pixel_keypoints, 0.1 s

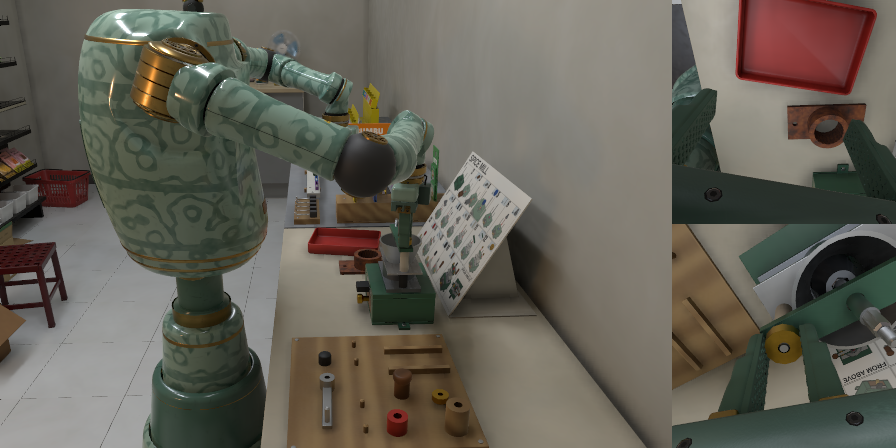R 139 28 1158, 0 94 34, 24 -33 91, 25. L 0 -137 1511, 0 94 34, 98 7 -20, 98. Base. Camera 1431, 0 -94 -34

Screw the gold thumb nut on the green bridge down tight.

R570433500565522511571518488 L499353500 B500500500
